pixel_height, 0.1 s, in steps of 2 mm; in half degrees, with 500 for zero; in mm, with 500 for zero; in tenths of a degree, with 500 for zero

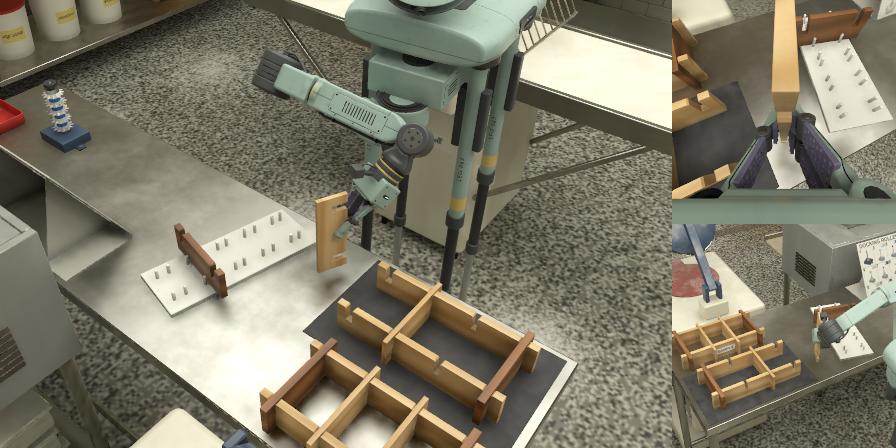R 17 931 1056, -63 71 -31, -44 1 90, 9. Base. Camera 1921, 1 66 75, 100 -1 0

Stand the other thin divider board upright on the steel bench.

R338228494500500501491 B500500500
